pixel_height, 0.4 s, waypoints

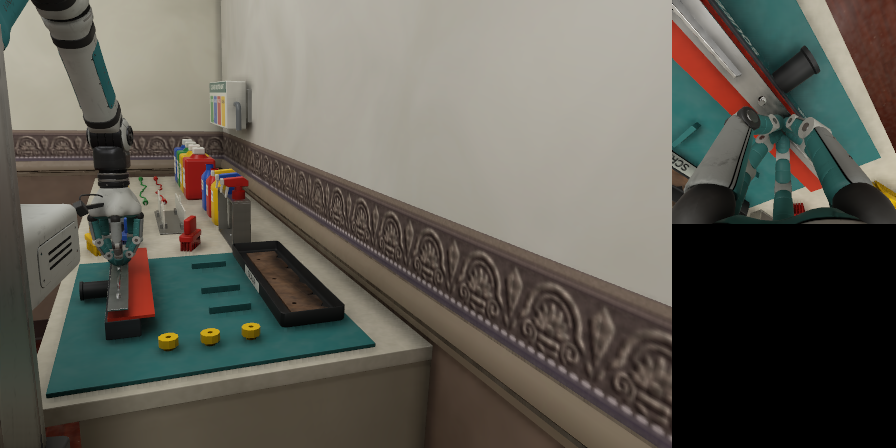R -440 335 1041, 3 100 -6, -35 7 94, 6, tips 0 -13 144, 6 -2 146, 7 7 143, -8 7 143, -7 -2 146. Camera 411, 1 23 97, 100 -3 0

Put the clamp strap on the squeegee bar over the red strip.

R119261068500500500494t500503498i494502496m497495497r504495497l506502496
